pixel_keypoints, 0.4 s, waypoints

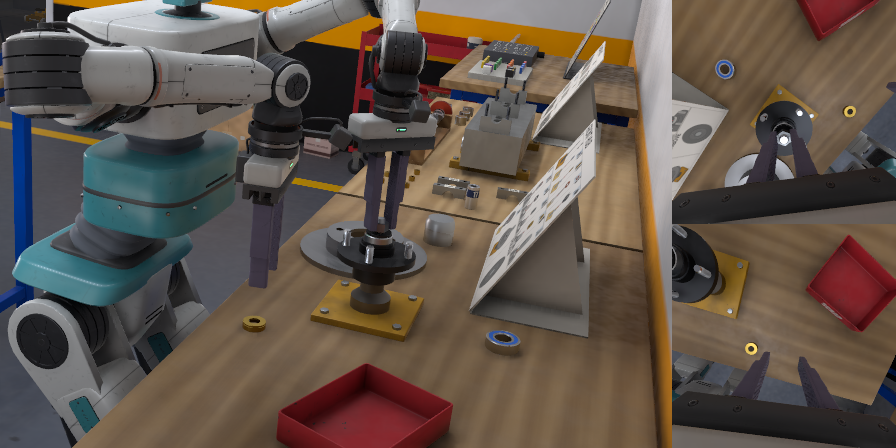R -98 61 1219, -11 93 35, -14 33 -93, 52. L 69 -5 1388, -10 93 35, -88 8 -47, 23. Base. Camera 625, 10 -93 -35

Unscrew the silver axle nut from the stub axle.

R434441501433551500421581500 L553382500542499497544489504 B499500500
